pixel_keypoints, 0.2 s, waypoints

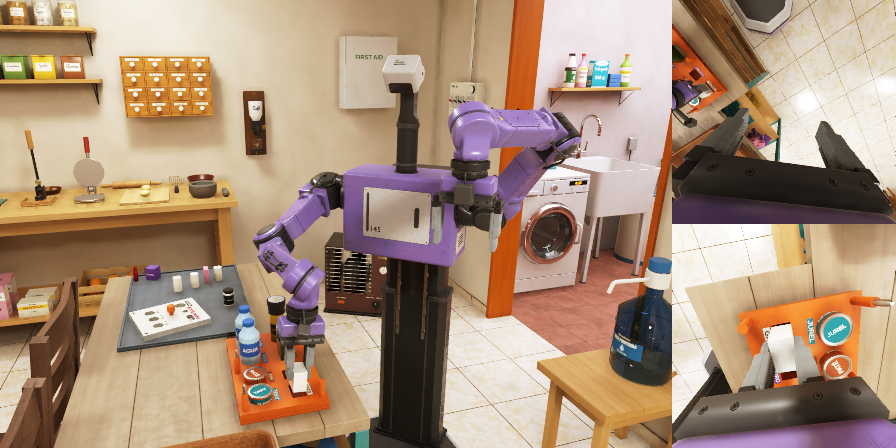R -82 321 1108, -7 98 21, -95 -1 -30, 29. L 243 30 961, 0 96 29, 90 12 -42, 94. Base. Camera 1534, 0 -96 -29

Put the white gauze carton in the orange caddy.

R465643502470719500451721502 L631429500 B500500500
